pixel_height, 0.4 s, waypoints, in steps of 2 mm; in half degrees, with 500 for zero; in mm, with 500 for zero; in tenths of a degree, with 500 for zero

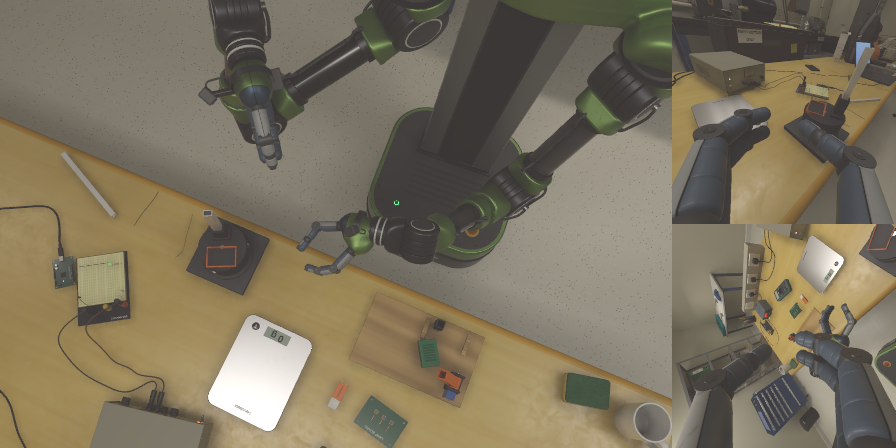R -109 874 376, 19 65 -74, -15 76 63, 25, tips 0 -22 145, 12 21 147, -12 21 147. L -60 1195 283, -89 24 -38, -40 -3 92, 30, tips 0 24 145, 12 -23 147, -12 -23 147. Base. Camera 2130, 0 96 28, 100 0 0

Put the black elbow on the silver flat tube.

R269154628500500500501t500500500i500500500m500500500 L369295448508464491499t500500500i500500500m500500500 B500500500
